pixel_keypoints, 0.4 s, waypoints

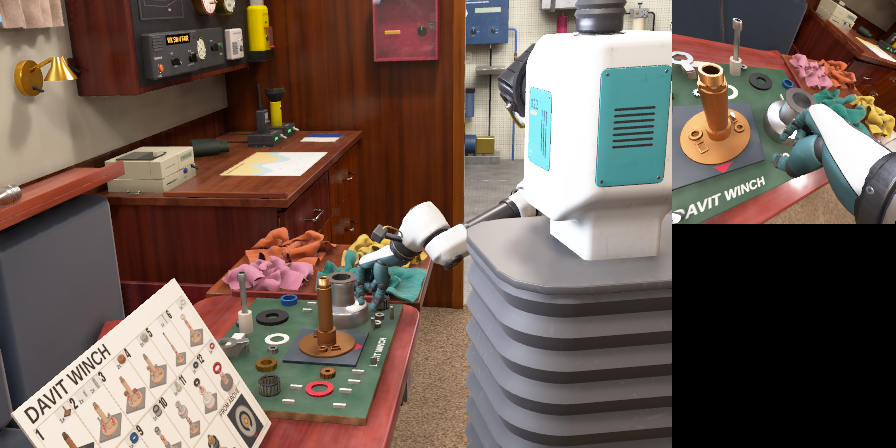R 68 165 1512, -17 97 17, -61 -24 76, 13, tips 15 27 124, 15 66 126, 7 43 74, -9 40 66, -21 39 60. Base. Camera 677, -4 -96 -28

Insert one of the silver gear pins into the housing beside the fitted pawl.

R547543508540626511533620509t499500499i499499500m500500499l500500500 B500500500
